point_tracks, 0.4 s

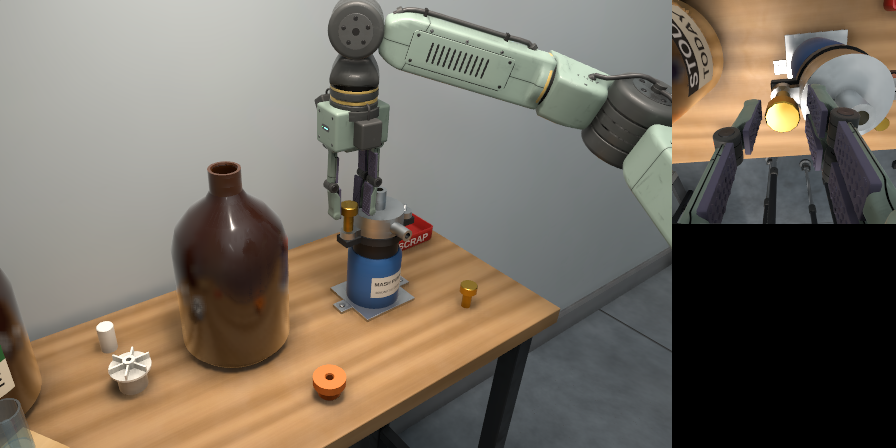R 20 -32 829, -2 86 51, 86 -24 45, 37. Base. Camera 584, 3 -86 -51
0: (351.9, 121.9, 0.769)
1: (331.7, 205.6, 0.816)
2: (365.2, 196.6, 0.842)
base: (0.000, 0.000, 0.000)

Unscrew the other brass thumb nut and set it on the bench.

0: (351.8, 122.2, 0.769)
1: (330.3, 197.6, 0.838)
2: (367.4, 205.1, 0.821)
